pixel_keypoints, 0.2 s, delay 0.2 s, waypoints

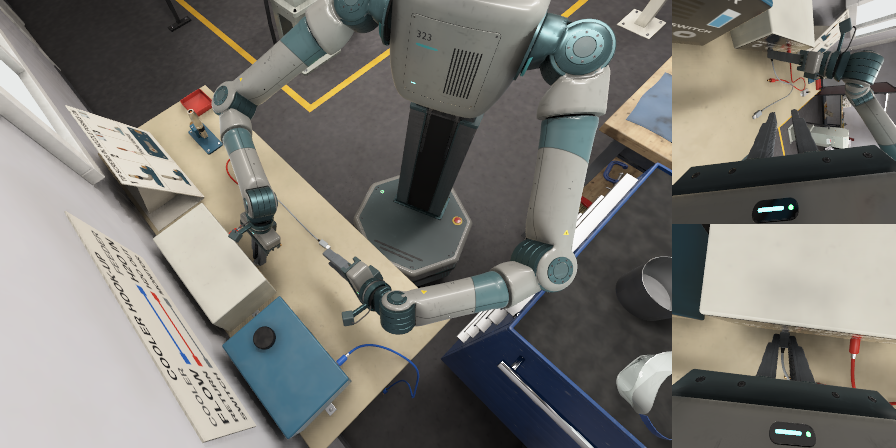R -234 104 1077, -18 61 77, -65 -66 37, 17. L -12 91 923, -53 -35 77, -39 -71 -59, 28. Base. Camera 1862, -7 -43 -90

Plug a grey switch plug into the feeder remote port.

R424515501425553502421547497 L521583501491541500498559500 B500500500
